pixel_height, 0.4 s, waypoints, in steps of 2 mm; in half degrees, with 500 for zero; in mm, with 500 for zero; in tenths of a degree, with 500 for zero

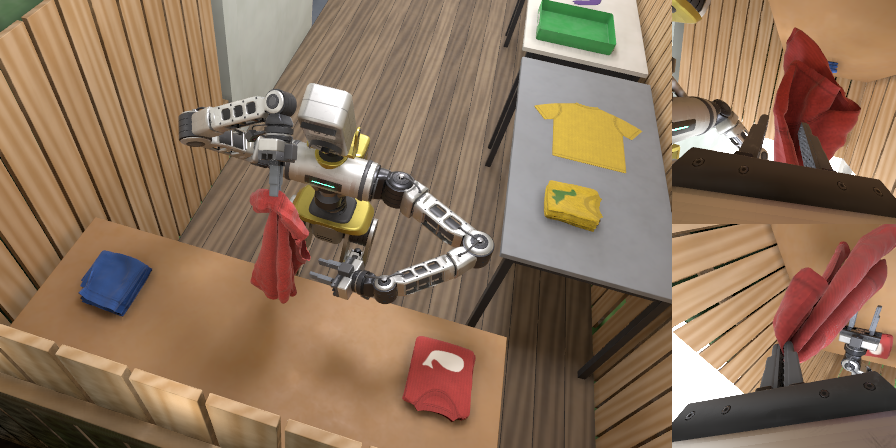R -77 923 836, -2 68 -73, 37 68 63, 4. L 42 1227 823, -85 26 45, -47 0 -88, 42. Base. Camera 2322, 6 78 63, 100 -7 0

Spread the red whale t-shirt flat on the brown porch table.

R274191700500500500501 L304263544500501500500 B500500500
